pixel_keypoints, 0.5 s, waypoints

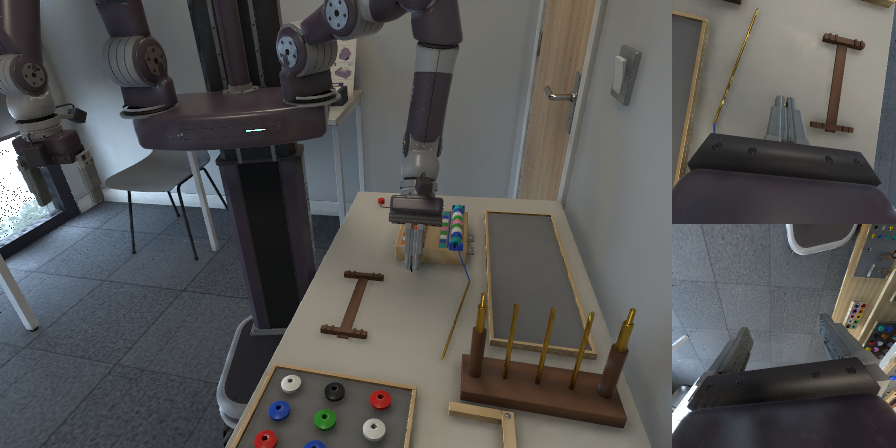R -508 -52 818, 8 87 49, 100 -5 -6, 94. L 141 73 793, -9 99 -7, -96 -7 27, 3. Base. Camera 519, -8 -87 -49

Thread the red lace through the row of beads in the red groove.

R210367500207460500264455500 L574497405563601403573603404 B500500500
